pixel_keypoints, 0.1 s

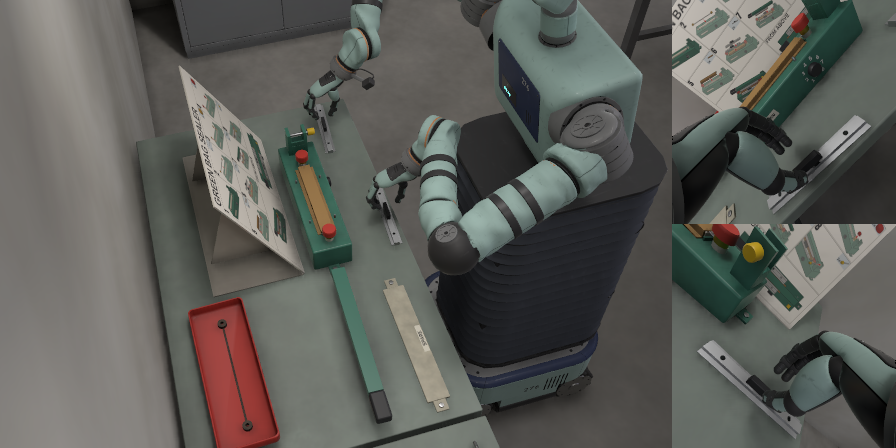R -30 -266 1786, 3 65 76, -98 16 -11, 22, tips 13 22 104, 18 56 105, 3 57 105. L 111 -51 1600, 3 65 76, 98 -18 12, 32, tips 13 -17 104, 17 -62 105, 3 -62 105. Base. Camera 1245, -3 -64 -76

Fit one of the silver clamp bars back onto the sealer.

R485275499497332500477337499t500500500i500501500m500500500 L552405500563460500538467500t500500500i500500500m500500500 B500500500
